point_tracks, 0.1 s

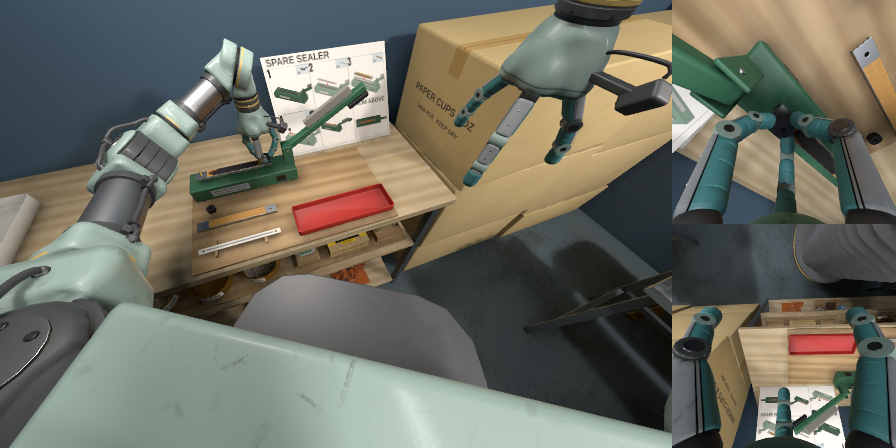R 239 -114 337, 0 56 83, -98 -17 12, 142, tips 0 -82 147, 71 41 147, -71 41 147. L -216 -207 679, 0 56 83, 13 82 -56, 20, tips 0 16 146, 14 -11 146, -19 -6 146. Base. Camera 544, 0 -56 -83
0: (560.3, 51.8, 0.238)
1: (552.9, 154.4, 0.327)
2: (438.4, 140.4, 0.346)
3: (0.000, -0.082, 0.147)
4: (0.071, 0.041, 0.147)
5: (-0.071, 0.041, 0.147)
10: (251.3, 117.1, 0.580)
11: (263.4, 159.2, 0.668)
12: (264.1, 150.6, 0.690)
13: (0.000, 0.016, 0.146)
14: (0.014, -0.011, 0.146)
15: (-0.019, -0.006, 0.146)
base: (0.000, 0.000, 0.000)

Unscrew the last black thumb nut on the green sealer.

0: (560.2, 51.9, 0.238)
1: (552.8, 154.4, 0.327)
2: (438.3, 140.4, 0.346)
10: (251.3, 117.1, 0.580)
11: (263.2, 159.5, 0.668)
12: (264.0, 150.4, 0.691)
13: (0.000, 0.019, 0.146)
14: (0.015, -0.013, 0.146)
15: (-0.020, -0.006, 0.146)
